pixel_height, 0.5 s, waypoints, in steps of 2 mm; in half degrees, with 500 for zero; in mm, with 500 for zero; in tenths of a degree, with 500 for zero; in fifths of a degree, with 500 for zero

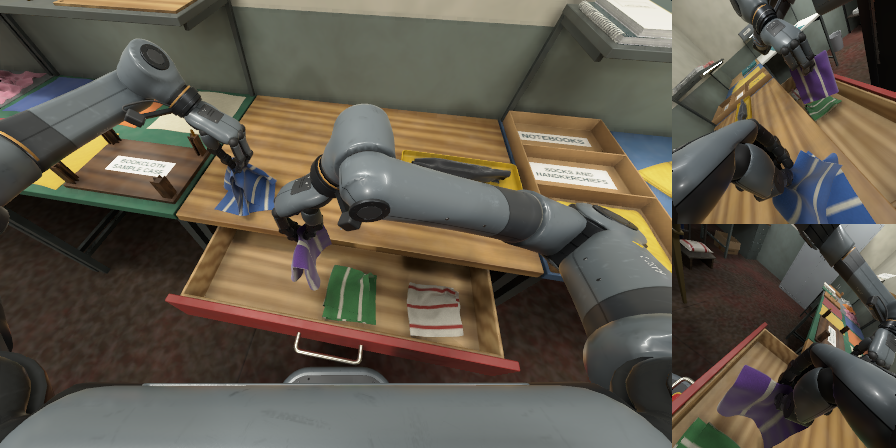R -59 399 258, 7 100 -1, -98 7 17, 0, tips 18 42 121, 24 58 124, 6 56 123, -14 42 56. L -237 408 456, 0 100 0, -98 0 18, 0, tips 17 -43 121, 24 -58 124, 6 -54 123, -14 -42 56. Base. Head 0 55. Camera 1305, 0 82 57, 100 0 0

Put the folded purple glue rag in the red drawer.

R303262408499500495500t501512495i499492497m500495498r500500500 L233164449t502489496i499508497m500505497r500500501 B500500500
